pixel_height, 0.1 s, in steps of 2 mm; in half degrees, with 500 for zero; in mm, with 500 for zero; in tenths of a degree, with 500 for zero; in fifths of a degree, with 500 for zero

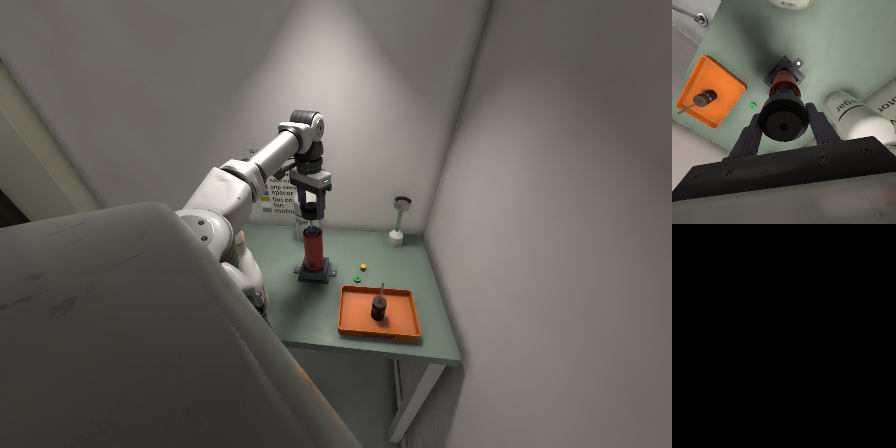R -69 334 543, -1 100 0, -76 -1 65, 59. Base. Head 46 35. Camera 1480, 0 57 82, 100 0 0

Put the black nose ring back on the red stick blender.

R310211571500499499490
